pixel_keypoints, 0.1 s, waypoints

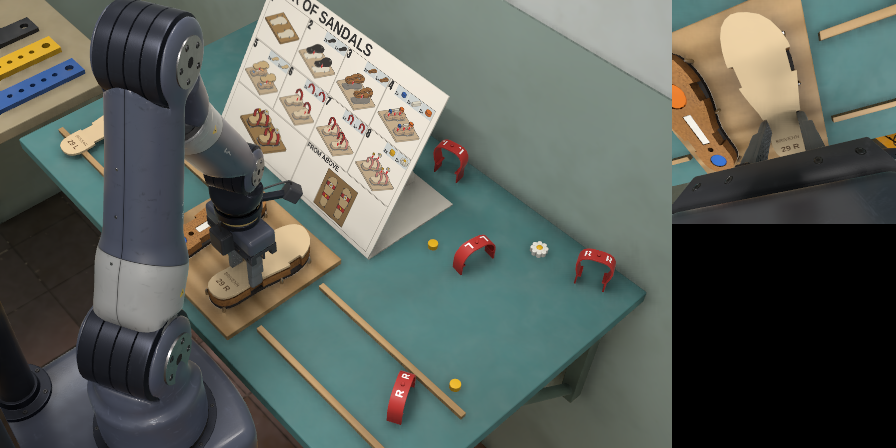R -140 69 1450, 0 67 74, 65 56 -51, 39. Base. Camera 1176, 0 -67 -75

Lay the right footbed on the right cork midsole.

R403489501399553499419581503 B500499500
